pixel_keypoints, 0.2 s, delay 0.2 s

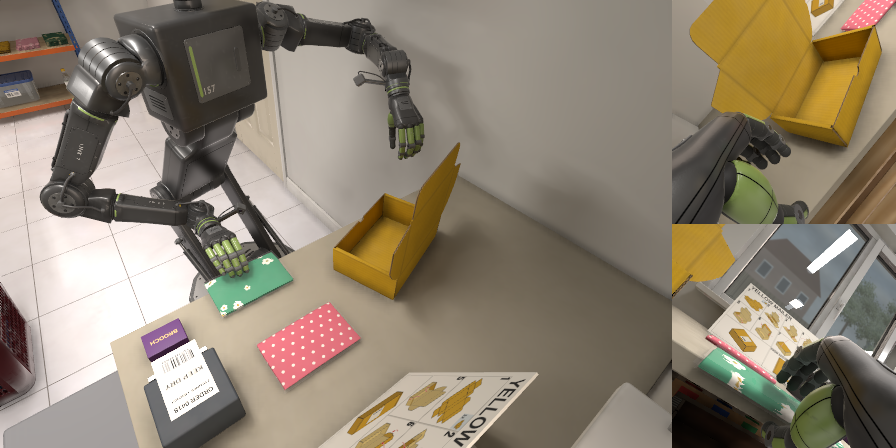R -225 111 844, 47 87 -12, 34 -30 -89, 42, tips 15 18 124, 21 75 125, 4 76 125, -12 76 121, -27 77 110. L 169 -205 976, 1 80 60, -28 -57 77, 49, tips 15 -15 124, 21 -79 126, 4 -79 126, -13 -80 122, -28 -82 110. Base. Camera 1460, 0 -74 -67

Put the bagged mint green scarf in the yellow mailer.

R384503499404572495407566504t500504500i500496500m500496500r499496500l500497500 L564322500554379503567396497t500500500i500500499m500500500l500500500
